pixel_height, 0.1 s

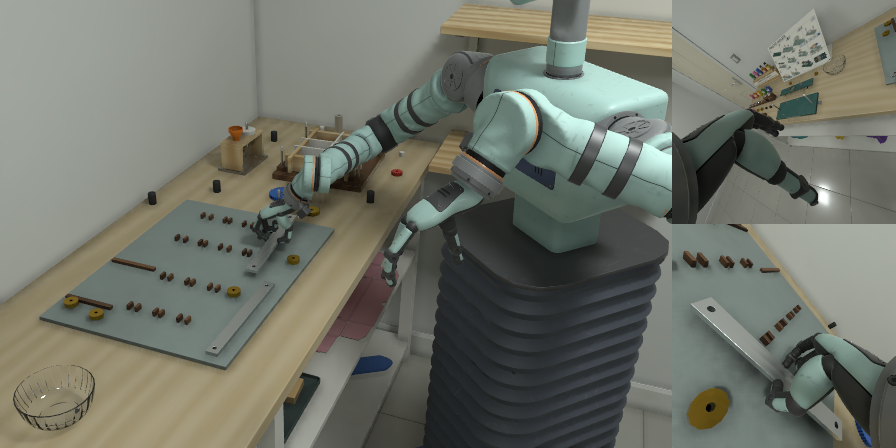R -126 801 1383, 0 100 0, -95 0 30, 11, tips 15 23 91, 16 55 92, 5 38 53. L 117 466 754, 0 100 0, 91 0 42, 81, tips 13 10 103, 18 -89 104, 3 -90 105. Base. Camera 828, 1 48 88, 100 -2 0

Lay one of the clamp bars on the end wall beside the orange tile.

R272239034500500500489t501508497i501491496m500500500 L423265361 B500500500
